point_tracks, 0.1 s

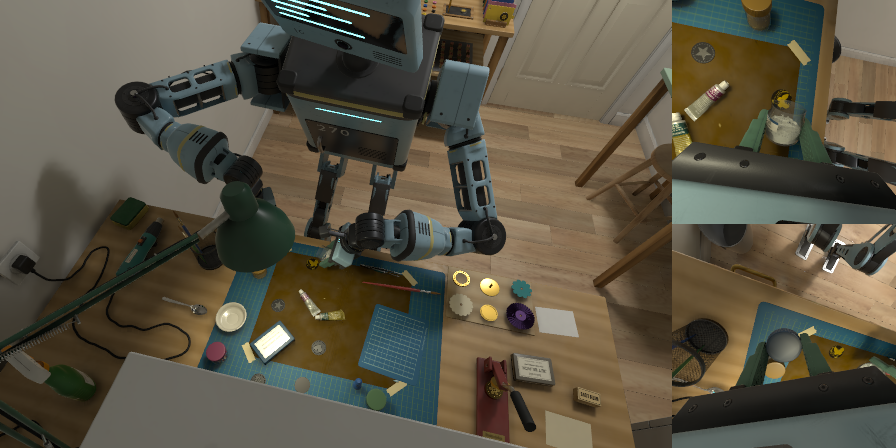R -213 3 1067, 3 57 82, 94 -29 17, 45. L -25 91 1069, -51 36 78, 27 -79 54, 42. Base. Camera 1760, 3 -56 -83
0: (250.4, 197.4, 0.968)
1: (248.3, 227.4, 1.061)
2: (270.7, 220.6, 1.072)
10: (349.0, 241.7, 0.975)
11: (329.2, 246.2, 1.086)
12: (322.9, 264.7, 1.052)
base: (0.000, 0.000, 0.000)

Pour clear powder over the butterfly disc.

0: (246.2, 202.0, 0.994)
1: (243.7, 228.9, 1.090)
2: (262.7, 224.9, 1.099)
10: (342.7, 241.2, 0.977)
11: (329.0, 250.4, 1.090)
12: (323.8, 266.0, 1.061)
